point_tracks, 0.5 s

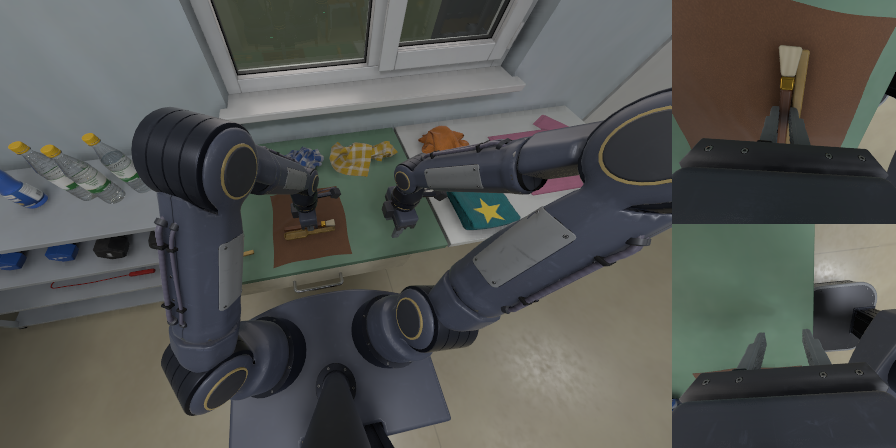R 169 4 668, 0 50 87, 17 85 -49, 50. L -85 3 741, 0 49 87, 17 86 -49, 13. Base. Head -10 60. Camera 1432, 0 -50 -87
0: (402.1, 201.0, 0.564)
1: (388.2, 214.6, 0.685)
2: (395.2, 234.8, 0.651)
10: (305.0, 203.1, 0.637)
11: (309.8, 228.2, 0.733)
12: (308.6, 219.6, 0.749)
base: (0.000, 0.000, 0.000)
head: (-0.178, 1.051)

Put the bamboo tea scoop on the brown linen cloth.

0: (402.0, 201.0, 0.563)
1: (388.1, 214.5, 0.685)
2: (395.1, 234.8, 0.650)
10: (304.3, 202.0, 0.637)
11: (309.2, 226.7, 0.735)
12: (308.1, 219.0, 0.749)
